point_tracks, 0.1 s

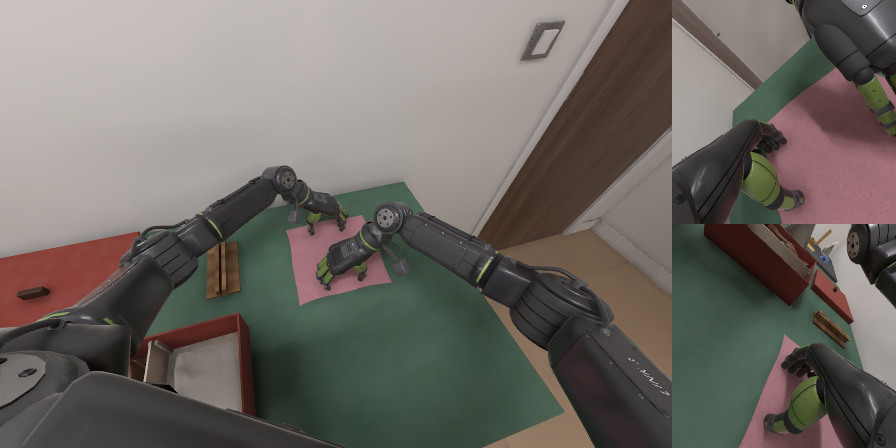R 20 143 675, 0 65 76, -97 18 -16, 70, tips 15 3 124, 21 89 125, 4 88 125, -13 90 121, -28 91 109. L -26 15 786, 1 65 76, -97 19 -15, 71, tips 14 -3 124, 21 -89 125, 4 -88 125, -13 -90 122, -27 -89 109. Base. Head 14 49. Camera 619, 0 -65 -76
0: (344.3, 253.4, 0.584)
1: (360.0, 276.3, 0.682)
2: (325.2, 284.1, 0.668)
3: (0.015, 0.003, 0.124)
4: (0.021, 0.089, 0.125)
5: (0.004, 0.088, 0.125)
6: (-0.013, 0.090, 0.121)
7: (-0.028, 0.091, 0.109)
10: (324.4, 198.7, 0.694)
11: (310.7, 231.0, 0.779)
12: (341.1, 225.2, 0.793)
13: (0.014, -0.003, 0.124)
14: (0.021, -0.089, 0.125)
15: (0.004, -0.088, 0.125)
16: (-0.013, -0.090, 0.122)
17: (-0.027, -0.089, 0.109)
base: (0.000, 0.000, 0.000)
head: (0.249, 0.860)

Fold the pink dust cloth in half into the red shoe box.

0: (345.1, 255.0, 0.590)
1: (360.1, 277.9, 0.688)
2: (326.5, 285.4, 0.674)
3: (0.015, 0.008, 0.124)
4: (0.021, 0.086, 0.125)
5: (0.004, 0.087, 0.126)
6: (-0.013, 0.086, 0.121)
7: (-0.028, 0.089, 0.109)
10: (324.0, 200.5, 0.699)
11: (311.0, 232.5, 0.784)
12: (340.2, 226.9, 0.797)
13: (0.015, -0.008, 0.124)
14: (0.021, -0.086, 0.125)
15: (0.004, -0.087, 0.125)
16: (-0.013, -0.087, 0.122)
